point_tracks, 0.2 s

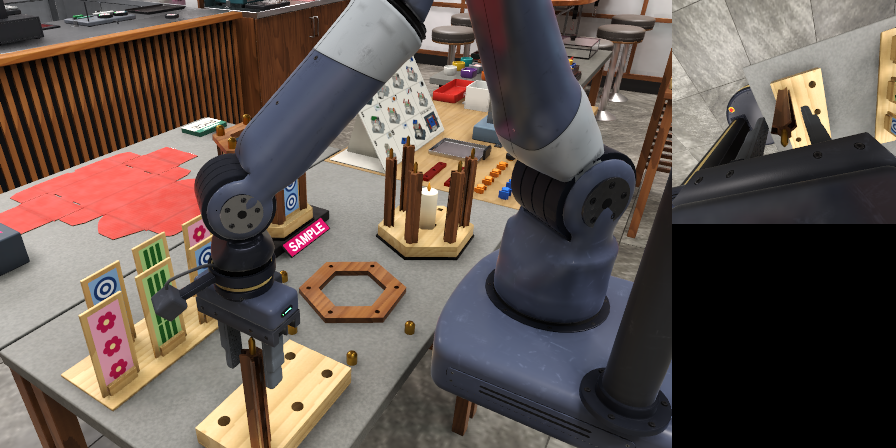R -97 169 631, 1 87 50, -84 -27 48, 50. Base. Camera 628, -1 -87 -49
0: (243.9, 283.3, 0.571)
1: (276.3, 377.6, 0.614)
2: (231.2, 354.2, 0.648)
base: (0.000, 0.000, 0.000)

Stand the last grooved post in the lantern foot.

0: (244.1, 282.8, 0.573)
1: (262.8, 370.5, 0.625)
2: (243.6, 360.6, 0.639)
